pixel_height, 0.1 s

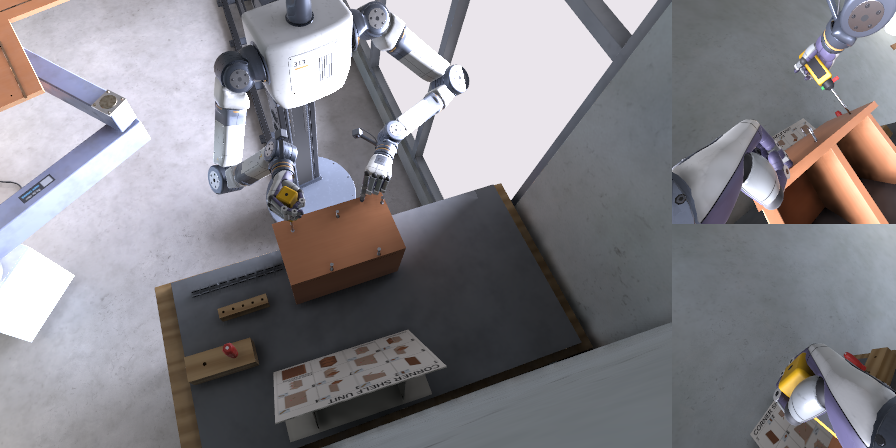R -83 996 502, 71 -7 -70, -70 -17 -70, 0, tips 24 50 101, 20 49 118, 5 30 86, -8 26 86, -23 38 100. L 82 1187 648, -31 61 -73, 15 79 60, 0, tips 21 -44 80, 17 -47 124, 6 -44 74, -10 -40 66, -22 -38 59. Base. Camera 1412, 0 90 43, 100 0 0

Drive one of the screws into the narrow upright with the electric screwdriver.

R300210429500500500500t502528478i500487493m501499490r501494487l504496497 L362198219501500500500t500500500i502511495m500500500r500500501l500500500 B500500500
